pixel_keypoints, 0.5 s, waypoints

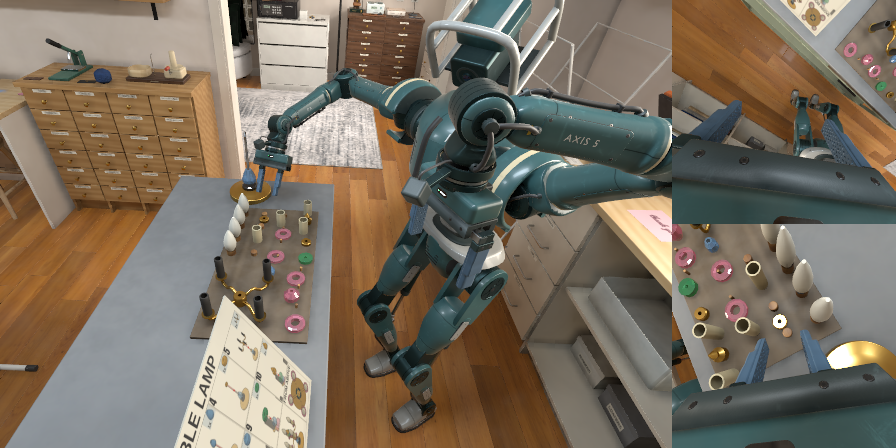R -219 -107 1200, -21 97 10, -95 -23 20, 44. L 150 39 548, -5 78 62, -40 -58 71, 110. Base. Camera 763, 5 -78 -62

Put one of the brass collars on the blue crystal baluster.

R432412473436472478417466475 L622434500 B500500500
